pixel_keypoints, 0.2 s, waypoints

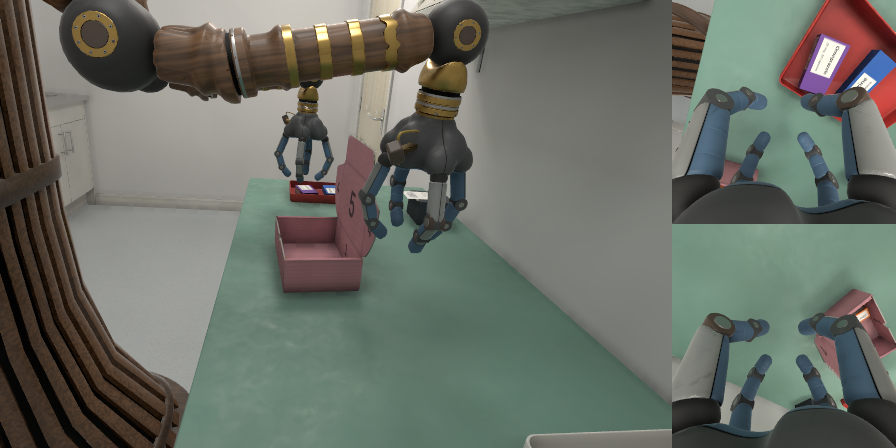R 112 7 637, -14 88 45, -19 -47 86, 64, tips 0 -42 179, 41 0 179, 0 41 179, -42 0 179. L -100 -155 1219, -10 93 35, 9 -34 94, 71, tips 0 46 178, 45 0 178, 0 -45 179, -45 0 178. Base. Camera 1266, 9 -93 -36

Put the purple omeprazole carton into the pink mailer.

R587397500580526497561487503t500500500i500500500m500500500r500500500 L472361538474414539464424537t500501500i500500500m500500500r500500500 B500500500
